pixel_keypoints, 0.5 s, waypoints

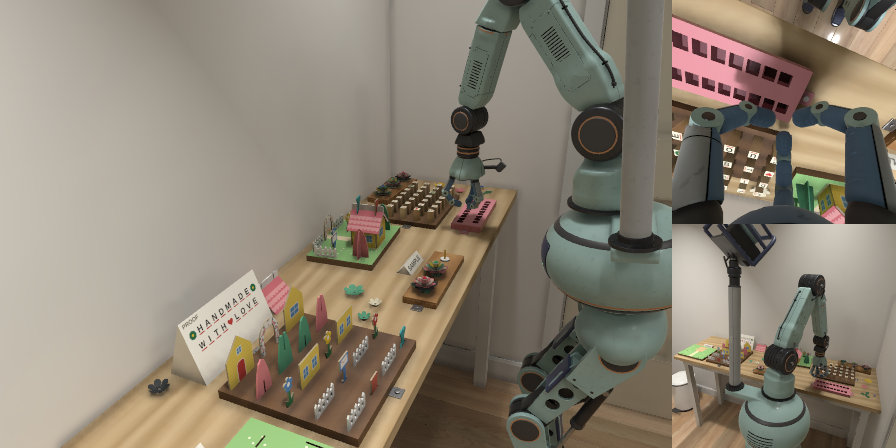R 368 -51 1466, 6 91 42, -60 37 -71, 21, tips 0 -18 132, 16 9 133, -16 9 133. Base. Camera 616, -5 -92 -39

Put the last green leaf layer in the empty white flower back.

R641391611642440611637449608t500500500i500500500m500500500 B500500500
